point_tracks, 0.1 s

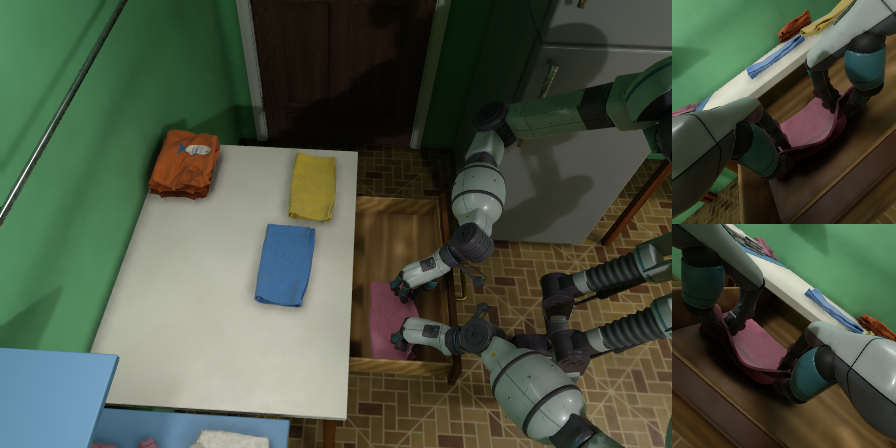R 207 205 1417, -18 62 76, -97 2 -24, 5, tips 22 46 153, 30 70 155, 6 72 153. L 198 320 1329, -16 51 84, 94 34 -3, 5, tips 22 -45 153, 29 -69 155, 6 -71 154. Base. Camera 1963, 1 -59 -81
0: (420.6, 272.0, 1.325)
1: (411.6, 294.7, 1.420)
2: (403.5, 295.2, 1.414)
3: (0.022, 0.046, 0.153)
4: (0.030, 0.070, 0.155)
5: (0.006, 0.072, 0.153)
10: (423.0, 327.4, 1.228)
11: (413.6, 344.1, 1.329)
12: (404.8, 340.9, 1.330)
13: (0.022, -0.045, 0.153)
14: (0.029, -0.069, 0.155)
15: (0.006, -0.071, 0.154)
base: (0.000, 0.000, 0.000)

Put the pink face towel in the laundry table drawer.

0: (421.5, 271.5, 1.323)
1: (417.4, 294.0, 1.421)
2: (398.5, 295.0, 1.407)
3: (0.021, 0.026, 0.154)
4: (0.029, 0.087, 0.155)
5: (0.006, 0.088, 0.154)
10: (423.9, 326.9, 1.227)
11: (419.9, 345.8, 1.327)
12: (399.4, 338.1, 1.329)
13: (0.021, -0.026, 0.153)
14: (0.029, -0.086, 0.155)
15: (0.006, -0.086, 0.154)
